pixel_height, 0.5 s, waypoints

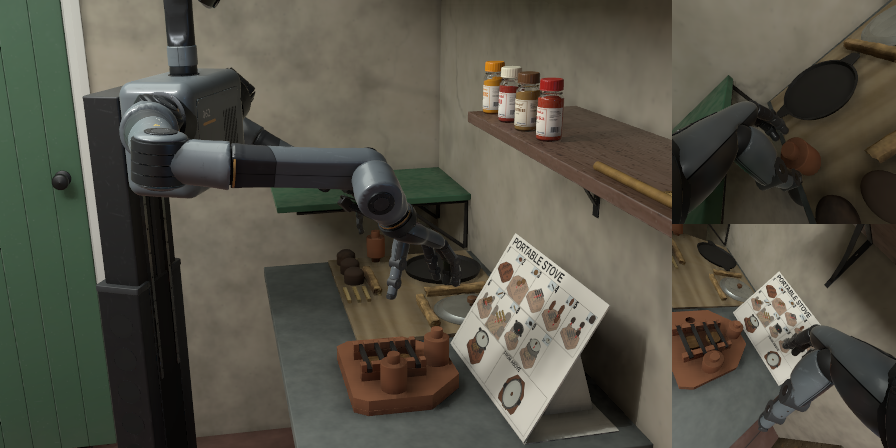R 130 530 1296, 0 100 0, 80 0 61, 96, tips 17 -13 122, 29 106 123, 6 107 125, -18 107 121. L 94 731 2224, 0 100 0, -99 0 -14, 59, tips 17 -9 123, 27 -85 125, 6 -84 125, -13 -40 67. Base. Camera 845, -1 31 95, 100 3 0

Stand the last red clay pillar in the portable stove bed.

R416283315t500500500i500500500m500500500r500500500 L374239079500500500506t500503500i500497500m500497500r500500500 B500500500
